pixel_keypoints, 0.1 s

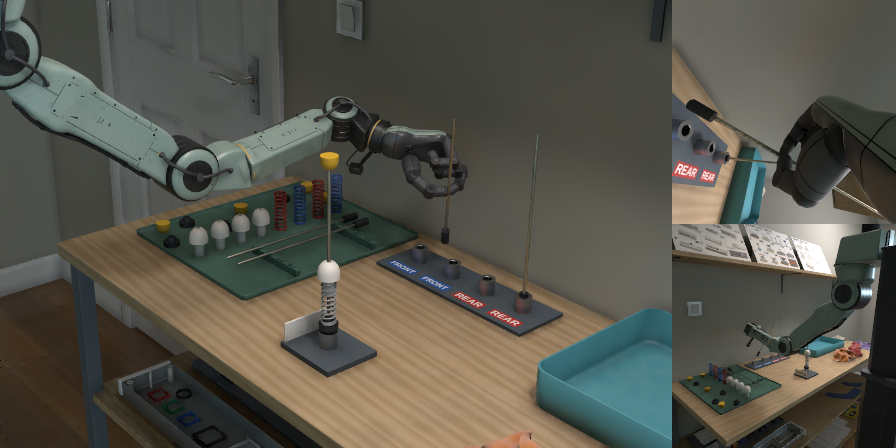R 216 -57 2003, 42 77 -48, 91 -34 25, 0, tips 22 46 128, 25 62 130, 8 54 76, -13 52 67. Base. Camera 947, 1 -92 -40

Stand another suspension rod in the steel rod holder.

R590391496622456492630451493t503518489i504483489m500499501r500500500 B500500500
